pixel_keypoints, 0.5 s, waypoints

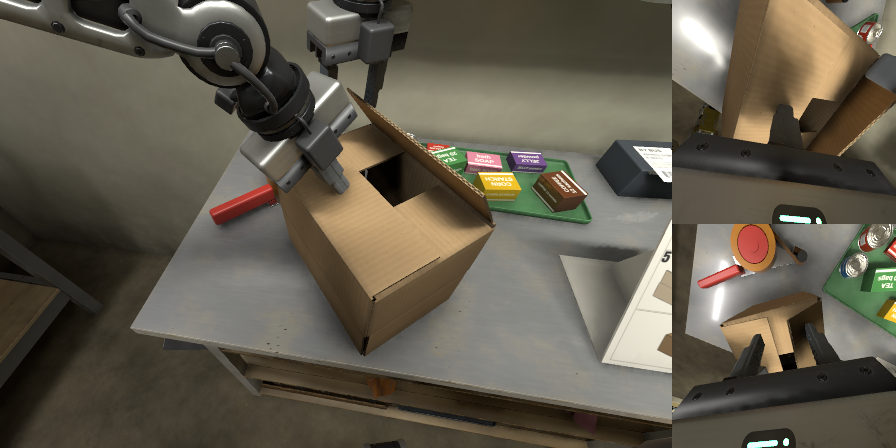R 20 -168 424, -7 58 81, 87 -37 34, 59. L 2 -54 388, 41 41 81, 67 -74 4, 0. Base. Head -6 50. Camera 1293, 0 -64 -77

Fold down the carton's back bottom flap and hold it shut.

R511234574480372558523353553 L452342510507431506496448506 B500500500 E501499
